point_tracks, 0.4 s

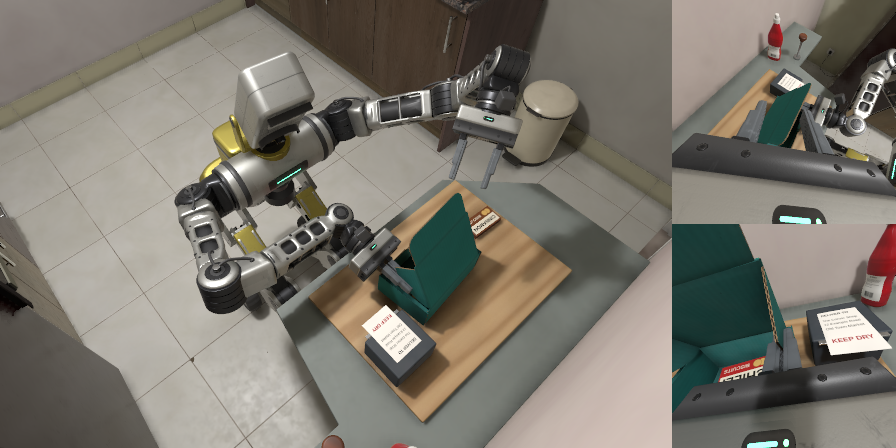R 153 130 998, 72 66 -23, -69 62 -36, 2. L 245 -85 870, -29 95 13, -90 -32 28, 48. Base. Camera 1025, -3 -54 -84
0: (365.7, 246.2, 1.026)
1: (410.5, 280.9, 1.002)
2: (403.9, 287.8, 0.994)
10: (490.4, 113.1, 0.853)
11: (450.3, 171.4, 0.879)
12: (486.7, 182.3, 0.860)
base: (0.000, 0.000, 0.000)

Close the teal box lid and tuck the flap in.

0: (366.0, 246.6, 1.026)
1: (410.2, 281.8, 1.004)
2: (404.2, 288.2, 0.997)
10: (497.4, 157.6, 0.878)
11: (447.2, 203.1, 0.919)
12: (477.6, 221.9, 0.893)
